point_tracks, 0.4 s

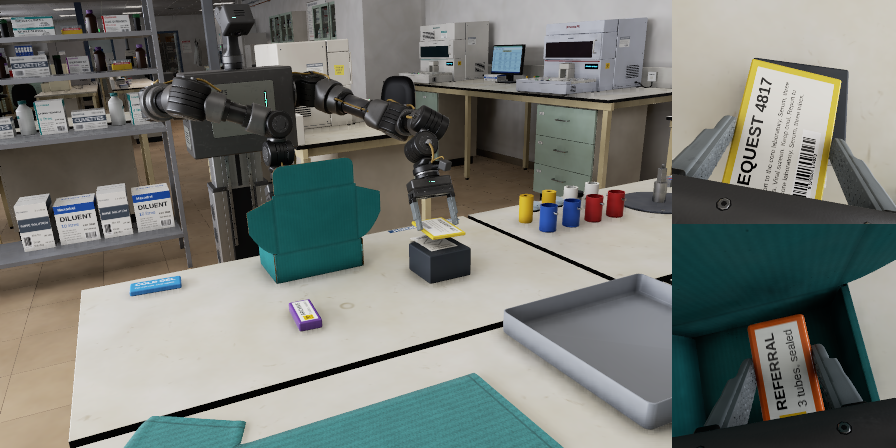R -112 5 1503, 23 96 -14, -93 17 -34, 51. L 265 -2 1458, 18 97 -16, -96 14 -22, 89. Base. Camera 587, -6 -95 -31
0: (284.1, 182.4, 1.520)
1: (306.2, 222.5, 1.515)
2: (281.0, 227.0, 1.491)
10: (426.9, 178.2, 1.477)
11: (416.9, 225.1, 1.446)
12: (455.4, 219.2, 1.470)
base: (0.000, 0.000, 0.000)

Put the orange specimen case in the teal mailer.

0: (285.3, 192.5, 1.522)
1: (307.0, 232.6, 1.517)
2: (283.1, 237.2, 1.494)
10: (426.9, 178.2, 1.477)
11: (417.6, 225.0, 1.446)
12: (454.7, 219.3, 1.470)
